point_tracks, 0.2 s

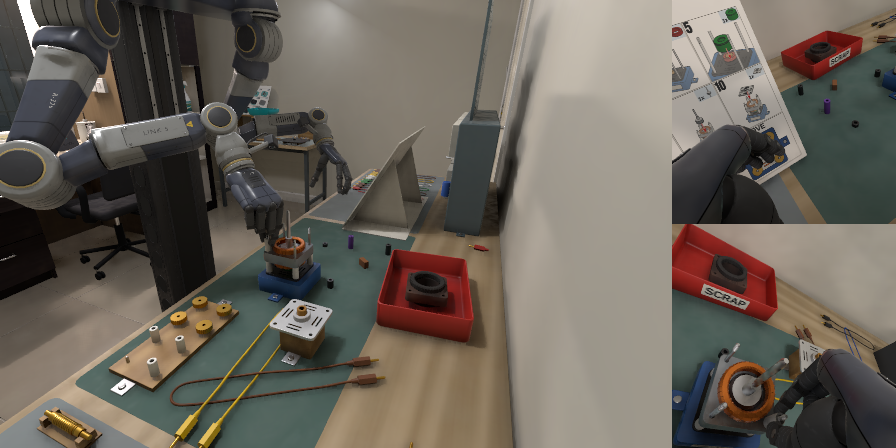R -135 28 668, -1 92 39, 73 27 -62, 1, tips 16 34 124, 16 56 126, 7 45 63, -10 43 56, -22 41 51. L -29 -117 1050, -25 97 3, -82 -23 52, 95, tips 15 8 124, 21 -101 126, 4 -102 125, -13 -102 121, -28 -100 105. Base. Camera 1202, 2 -92 -39
0: (263.0, 178.4, 0.621)
1: (263.9, 235.6, 0.674)
2: (270.4, 238.7, 0.661)
3: (0.016, 0.034, 0.124)
4: (0.016, 0.056, 0.126)
5: (0.007, 0.045, 0.063)
6: (-0.010, 0.043, 0.056)
7: (-0.022, 0.041, 0.051)
10: (335.4, 148.2, 1.047)
11: (311.3, 182.5, 1.080)
12: (341.0, 188.8, 1.020)
13: (0.015, 0.008, 0.124)
14: (0.021, -0.101, 0.126)
15: (0.004, -0.102, 0.125)
16: (-0.013, -0.102, 0.121)
17: (-0.028, -0.100, 0.105)
base: (0.000, 0.000, 0.000)

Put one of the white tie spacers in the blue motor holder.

0: (262.7, 179.6, 0.622)
1: (263.9, 236.7, 0.675)
2: (270.0, 239.7, 0.663)
3: (0.017, 0.045, 0.121)
4: (0.018, 0.043, 0.121)
5: (0.007, 0.045, 0.064)
7: (-0.021, 0.041, 0.051)
10: (335.4, 148.2, 1.047)
11: (311.3, 182.5, 1.080)
12: (341.1, 188.8, 1.020)
17: (-0.028, -0.101, 0.104)
